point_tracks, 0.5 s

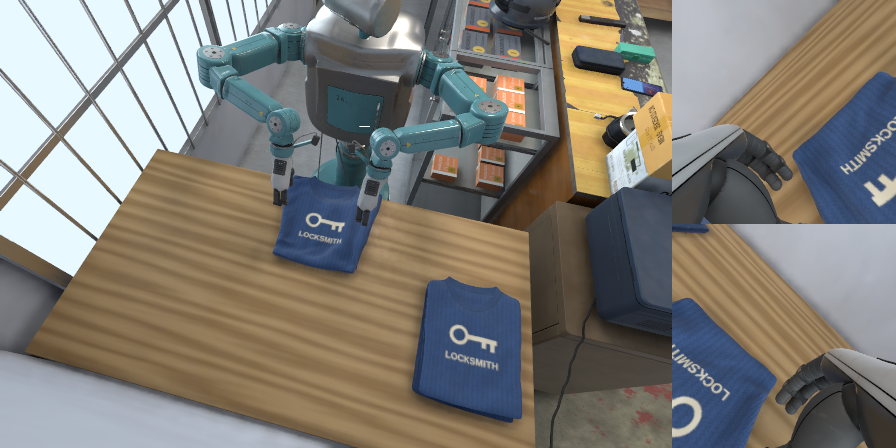R -148 -96 1054, -1 37 93, -24 90 -36, 47, tips 15 15 124, 21 78 125, 5 78 125. L 83 -41 1035, -1 37 93, 24 -90 36, 47, tips 15 -16 124, 21 -78 125, 4 -78 125. Base. Camera 1045, 4 -49 -87
0: (280.4, 171.1, 0.943)
1: (289.2, 181.7, 1.066)
2: (282.7, 201.1, 1.042)
3: (0.015, 0.015, 0.124)
4: (0.021, 0.078, 0.125)
5: (0.005, 0.078, 0.125)
10: (366.7, 190.6, 0.923)
11: (365.4, 199.1, 1.047)
12: (360.6, 219.2, 1.023)
13: (0.015, -0.016, 0.124)
14: (0.021, -0.078, 0.125)
15: (0.004, -0.078, 0.125)
base: (0.000, 0.000, 0.000)

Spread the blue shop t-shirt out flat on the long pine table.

0: (288.0, 149.7, 0.978)
1: (295.8, 161.2, 1.102)
2: (289.7, 179.9, 1.079)
3: (0.015, 0.016, 0.124)
4: (0.021, 0.078, 0.126)
10: (373.2, 168.3, 0.958)
11: (371.5, 178.0, 1.082)
12: (366.9, 197.2, 1.060)
